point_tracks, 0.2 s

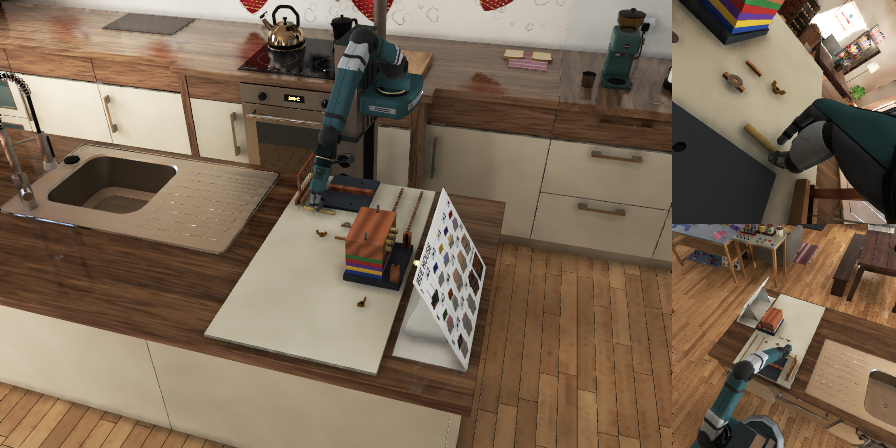R -57 -61 2096, -4 79 61, -36 56 -75, 6, tips 15 32 124, 15 62 125, 6 44 74. Base. Camera 1227, -2 -81 -59
0: (319.2, 175.7, 2.023)
1: (319.7, 203.2, 2.106)
2: (316.8, 207.2, 2.087)
3: (0.015, 0.032, 0.124)
4: (0.015, 0.062, 0.125)
5: (0.006, 0.044, 0.074)
base: (0.000, 0.000, 0.000)

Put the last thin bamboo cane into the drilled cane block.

0: (319.3, 178.0, 2.028)
1: (319.8, 205.4, 2.111)
2: (316.9, 209.5, 2.092)
3: (0.015, 0.031, 0.125)
5: (0.006, 0.043, 0.074)
